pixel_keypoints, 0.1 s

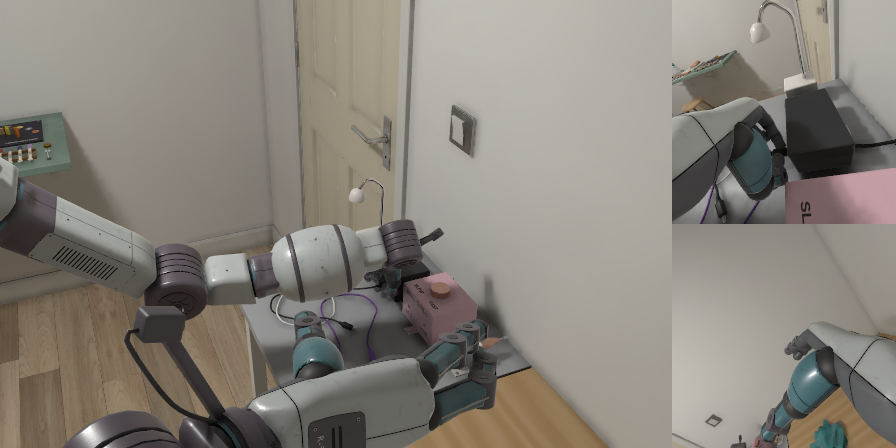R 44 93 583, 21 -26 94, 98 8 -20, 119, tips 21 -14 152, 30 130 154, 6 130 155. L 113 150 1611, 17 76 62, 59 42 -68, 0, tips 18 -47 130, 27 -72 136, 9 -56 79. Base. Camera 994, -1 -86 -51

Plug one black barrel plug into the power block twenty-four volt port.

R532774503476652503639678503t500500500 L545537501554597501549591501t509480488i505523484m500500500 B500500500
